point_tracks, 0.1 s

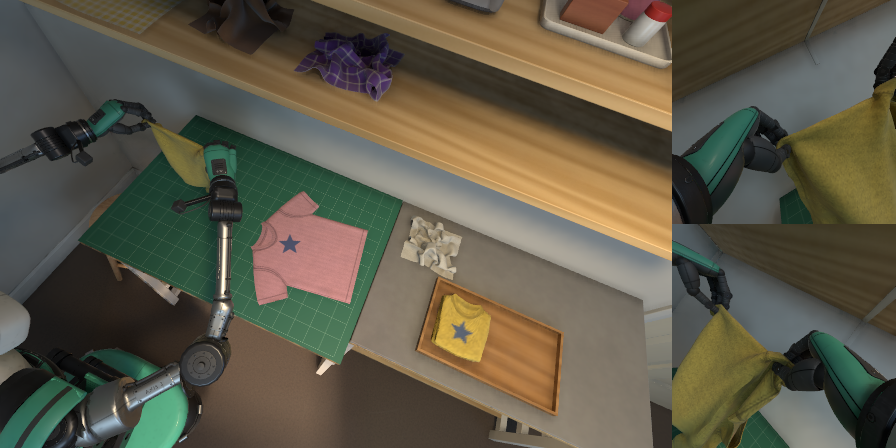R -327 -188 900, -26 -32 91, -7 -93 -35, 0, tips 27 51 121, 18 63 127, 5 47 121, -12 51 122, -27 53 109. L -520 -277 917, 50 -5 86, -47 82 32, 0, tips 16 -47 120, 20 -59 126, 3 -56 124, -13 -52 122, -28 -53 109. Base. Camera 1007, 12 -48 -87
0: (211.3, 160.9, 0.791)
1: (215.7, 157.8, 0.904)
2: (214.2, 150.4, 0.897)
3: (0.027, 0.051, 0.121)
4: (0.018, 0.063, 0.127)
5: (0.005, 0.047, 0.121)
6: (-0.012, 0.051, 0.122)
7: (-0.027, 0.053, 0.109)
10: (99.2, 112.5, 0.813)
11: (146.5, 126.3, 0.920)
12: (148.6, 119.6, 0.913)
13: (0.016, -0.047, 0.120)
14: (0.020, -0.059, 0.126)
15: (0.003, -0.056, 0.124)
16: (-0.013, -0.052, 0.122)
17: (-0.028, -0.053, 0.109)
base: (0.000, 0.000, 0.000)

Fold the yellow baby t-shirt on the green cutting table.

0: (204.7, 170.2, 0.802)
1: (209.6, 168.9, 0.916)
2: (208.0, 161.7, 0.910)
3: (0.021, 0.078, 0.103)
4: (0.020, 0.035, 0.115)
5: (0.005, 0.046, 0.120)
7: (-0.027, 0.054, 0.109)
10: (95.0, 122.9, 0.824)
11: (141.1, 137.9, 0.932)
12: (143.6, 131.6, 0.927)
13: (0.018, -0.063, 0.113)
14: (0.020, -0.041, 0.119)
15: (0.004, -0.051, 0.121)
base: (0.000, 0.000, 0.001)
